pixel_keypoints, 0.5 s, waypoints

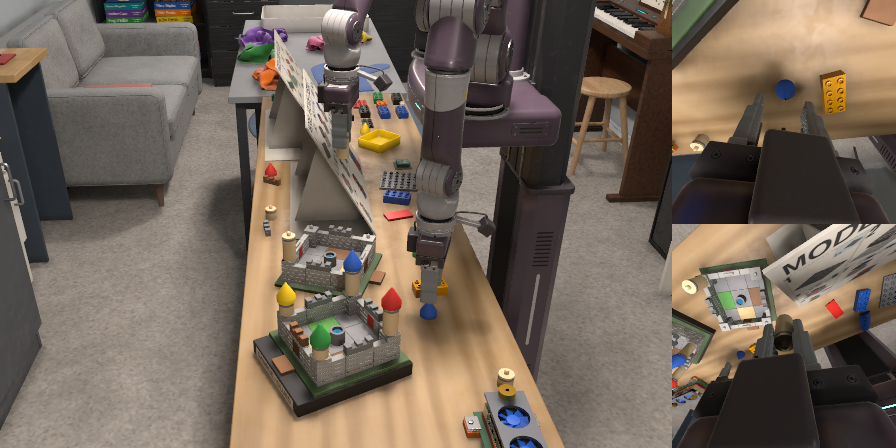R 12 -172 1398, 0 87 50, 25 -48 84, 24. L 173 116 1252, 1 88 48, 28 -47 84, 50. Base. Camera 770, 0 -88 -48

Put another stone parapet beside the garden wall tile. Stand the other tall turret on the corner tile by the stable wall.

R478369507478455513479447499 L597508500 B500500500
